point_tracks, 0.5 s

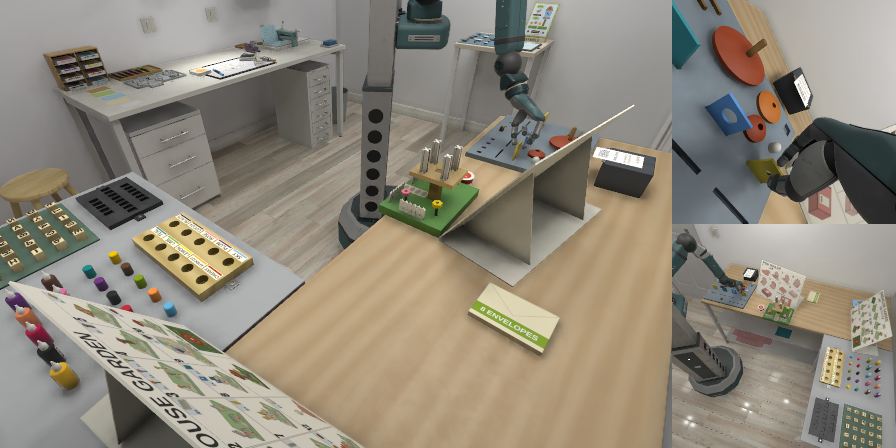R 568 -250 1091, -22 91 35, 77 38 -51, 6, tips 15 31 124, 15 62 125, 6 43 74. Base. Camera 1357, -2 -79 -62
0: (535.9, 101.5, 1.049)
1: (515.2, 140.6, 1.098)
2: (524.1, 142.8, 1.085)
3: (0.015, 0.031, 0.124)
4: (0.015, 0.062, 0.125)
5: (0.006, 0.043, 0.074)
base: (0.000, 0.000, 0.000)

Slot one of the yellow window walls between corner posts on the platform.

0: (536.0, 101.5, 1.049)
1: (516.2, 140.8, 1.097)
2: (523.2, 142.6, 1.086)
3: (0.015, 0.037, 0.124)
4: (0.016, 0.056, 0.125)
5: (0.006, 0.043, 0.075)
